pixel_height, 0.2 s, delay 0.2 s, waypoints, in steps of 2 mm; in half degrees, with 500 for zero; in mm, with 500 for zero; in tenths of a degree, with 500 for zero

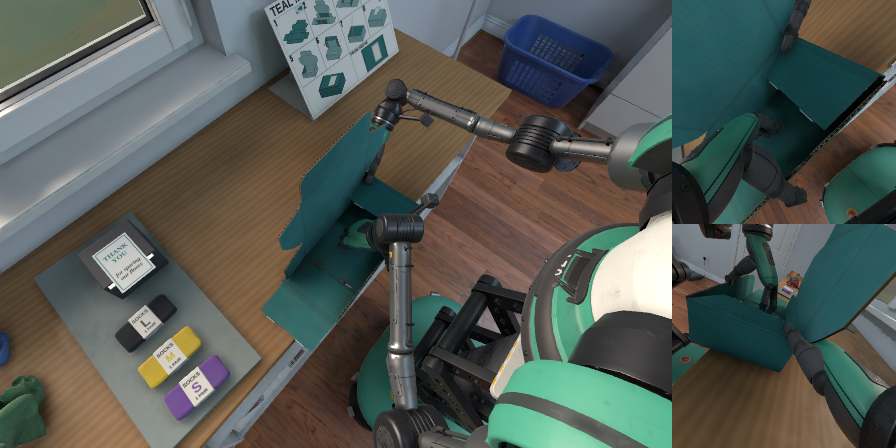R 106 749 519, 0 94 -34, -70 -24 -68, 30, tips 57 103 75, 27 144 97, 4 153 102, -18 145 97, -40 123 85. L 105 732 304, 19 96 -21, 62 -29 -73, 96, tips 16 8 123, 21 -104 125, 4 -105 125, -12 -107 122, -28 -105 102. Base. Camera 1545, 3 89 46, 100 -3 0

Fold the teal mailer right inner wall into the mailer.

R366180393501500499499t492500504i500497503m500500500r501499501l500498502 L371256398496502495499t499499500i500498499m504481497r500500500l500501500 B500500500
